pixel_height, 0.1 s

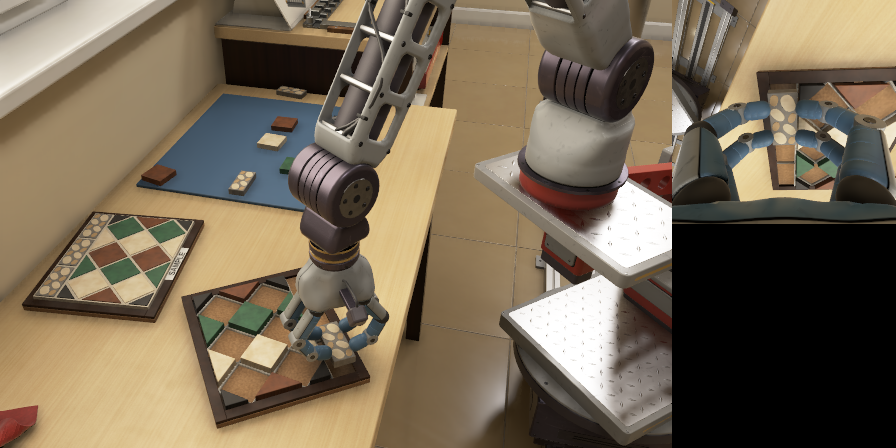R -3 634 603, 0 100 0, -94 0 -35, 24, tips 18 -21 130, 18 19 130, -18 20 130, -18 -20 131. Base. Camera 670, 0 59 81, 100 0 0

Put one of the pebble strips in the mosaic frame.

R334343034500500500485t500503499i500495498m500495498r500507497 B500500500
